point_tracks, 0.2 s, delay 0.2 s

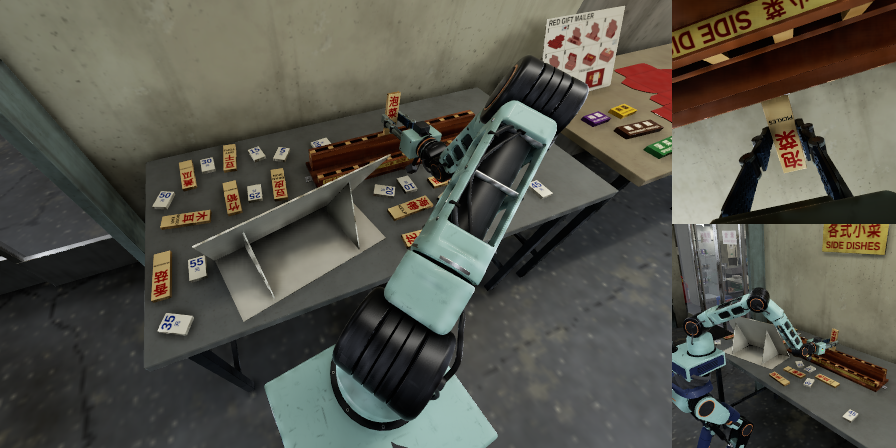R 184 -335 914, -36 -67 65, -93 27 -24, 41. Base. Camera 1459, 0 -61 -80
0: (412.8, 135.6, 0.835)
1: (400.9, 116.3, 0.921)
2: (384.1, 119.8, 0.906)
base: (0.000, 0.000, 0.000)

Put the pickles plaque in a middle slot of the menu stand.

0: (411.9, 145.3, 0.852)
1: (399.4, 121.7, 0.925)
2: (385.8, 125.0, 0.914)
